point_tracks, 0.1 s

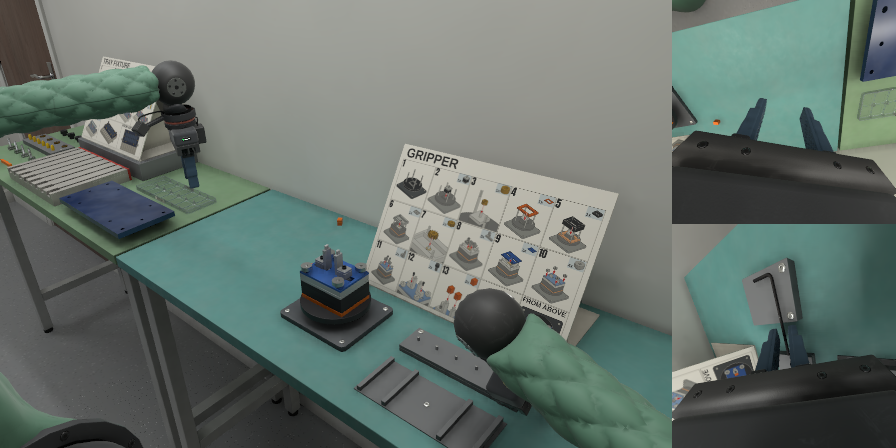R 312 258 790, 56 63 53, -55 77 -34, 14. L -320 -103 1187, 6 88 48, -39 -42 82, 48. Camera 1487, -5 -89 -46
0: (515.4, 357.4, 0.726)
1: (551.7, 388.4, 0.795)
2: (542.2, 408.6, 0.784)
10: (179.9, 124.2, 1.129)
11: (187.8, 171.3, 1.215)
12: (193.1, 182.1, 1.159)

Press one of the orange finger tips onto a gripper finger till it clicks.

0: (511.7, 352.8, 0.719)
1: (548.6, 384.5, 0.788)
2: (539.0, 404.8, 0.777)
10: (203.3, 130.3, 1.148)
11: (209.9, 176.9, 1.227)
12: (217.3, 184.4, 1.191)
